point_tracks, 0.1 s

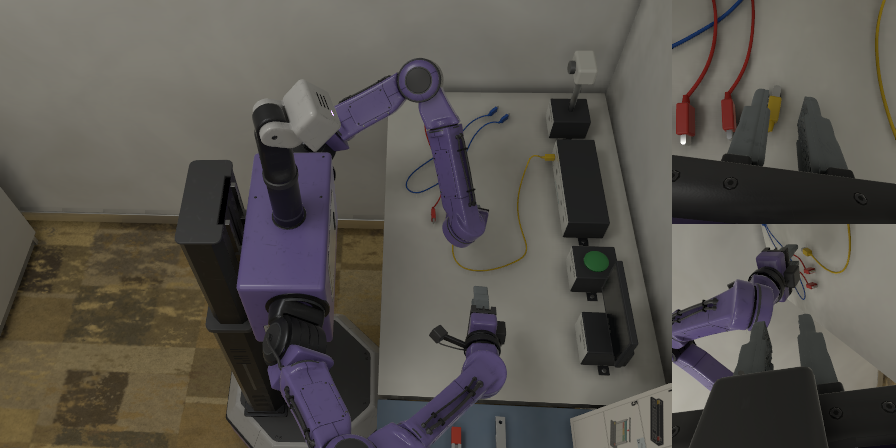R 300 155 1409, 14 -59 80, 1 81 59, 26. L 336 -37 1701, 25 -21 95, 96 21 -21, 27. Base. Camera 2224, -6 -56 -83
0: (480.7, 338.9, 1.314)
1: (479.9, 289.0, 1.396)
2: (477.4, 305.3, 1.423)
10: (465.3, 217.9, 1.587)
11: (477.8, 210.3, 1.696)
12: (459.3, 206.5, 1.706)
base: (0.000, 0.000, 0.000)

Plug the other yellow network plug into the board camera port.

0: (480.6, 338.7, 1.314)
1: (479.9, 288.8, 1.396)
2: (477.4, 305.1, 1.423)
10: (461.2, 219.3, 1.609)
11: (474.7, 212.4, 1.717)
12: (456.5, 208.3, 1.728)
